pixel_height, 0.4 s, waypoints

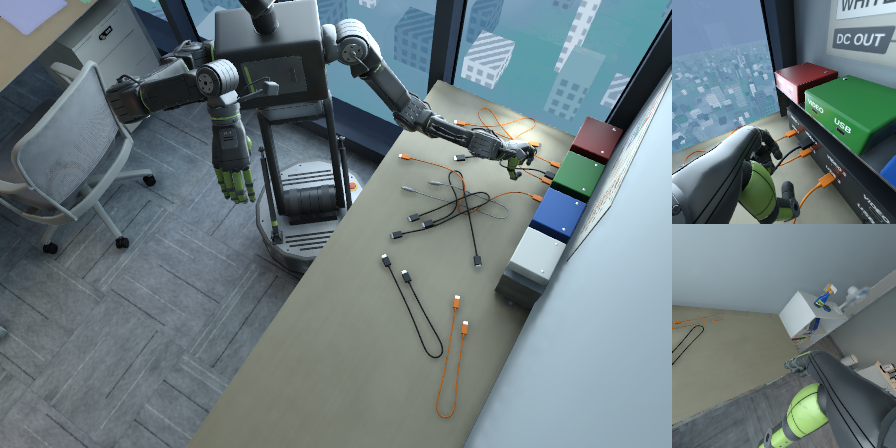R -274 1001 625, 0 100 0, 10 0 -100, 96, tips 15 -12 123, 21 106 124, 4 106 125, -13 107 122, -28 104 102. L 450 1425 860, 36 88 -31, -66 1 -75, 20, tips 17 -23 107, 17 -71 108, 6 -44 74, -10 -40 66, -22 -39 60. Base. Camera 1526, -7 89 44, 100 8 0

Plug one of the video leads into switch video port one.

R248174525 L495183093499558501499t499500500i500500500m500500500r500500500l500500500 B500500500
